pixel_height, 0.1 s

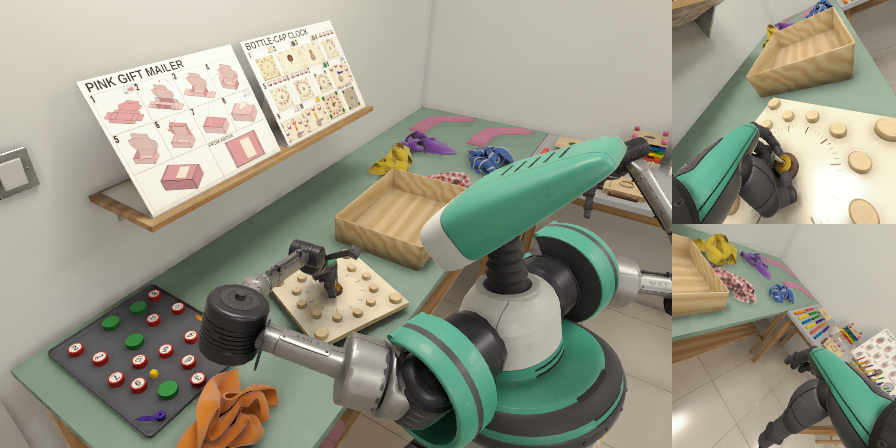R 661 617 1051, -2 100 0, 16 1 99, 96, tips 15 -12 123, 21 106 124, 4 106 125, -13 107 122, -28 104 102. L 1 785 888, 21 98 -3, -6 -2 -100, 10, tips 17 -29 106, 17 -66 108, 7 -43 64, -10 -41 57, -22 -41 52. Base. Camera 824, 0 55 84, 100 -1 0

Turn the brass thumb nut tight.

R580202207t500500500 L335288040501537499490t501495498i501508497m500499499r500500500l500499499 B500500500
